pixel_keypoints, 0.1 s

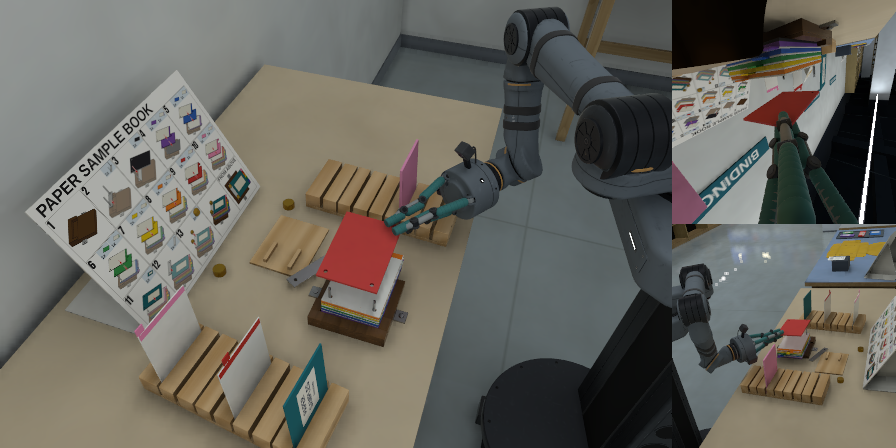R 103 6 976, -84 42 -34, 48 87 -10, 10. Base. Camera 832, 0 -70 -72

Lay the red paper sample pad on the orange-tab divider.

R609467506554500506560518507 B500500500
